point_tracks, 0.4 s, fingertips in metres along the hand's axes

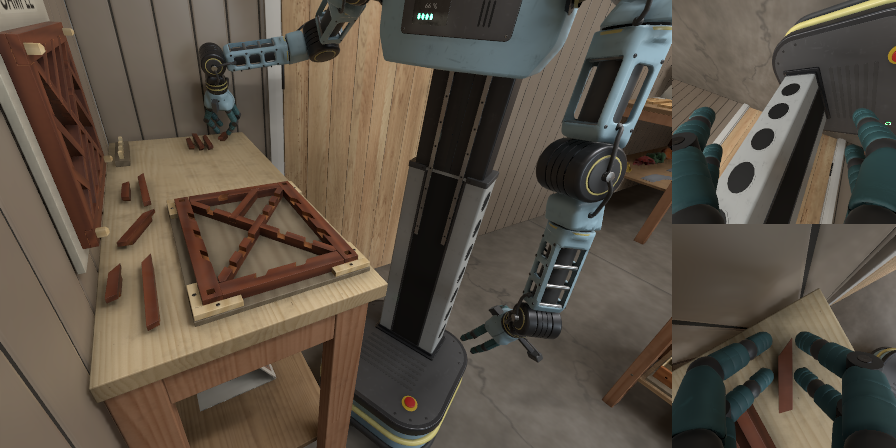R -362 -315 1069, -12 59 80, 99 11 7, 18, tips 19 -17 131, 19 17 131, -19 17 131, -19 -18 131. L 398 274 859, 0 37 93, -83 52 -21, 112, tips 19 66 131, 19 -66 131, -19 -66 131, -19 66 131. Base. Camera 1220, 6 -85 -52
0: (217.4, 92.5, 0.973)
1: (217.4, 125.1, 1.068)
2: (229.4, 126.7, 1.070)
3 thumb: (0.019, -0.017, 0.131)
4 index: (0.019, 0.017, 0.131)
5 middle: (-0.019, 0.017, 0.131)
6 ring: (-0.019, -0.018, 0.131)
10: (509.9, 323.9, 0.748)
11: (468.7, 343.0, 0.845)
12: (505.6, 313.2, 0.872)
13 thumb: (0.019, 0.066, 0.131)
14 index: (0.019, -0.066, 0.131)
15 middle: (-0.019, -0.066, 0.131)
16 ring: (-0.019, 0.066, 0.131)
base: (0.000, 0.000, 0.000)

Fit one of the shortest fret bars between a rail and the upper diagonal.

0: (217.9, 95.7, 0.977)
1: (219.4, 128.1, 1.072)
2: (228.0, 129.2, 1.074)
3 thumb: (0.019, -0.012, 0.131)
4 index: (0.019, 0.012, 0.131)
5 middle: (-0.019, 0.012, 0.131)
6 ring: (-0.019, -0.013, 0.131)
10: (510.0, 324.0, 0.747)
11: (468.8, 343.1, 0.845)
12: (505.7, 313.3, 0.872)
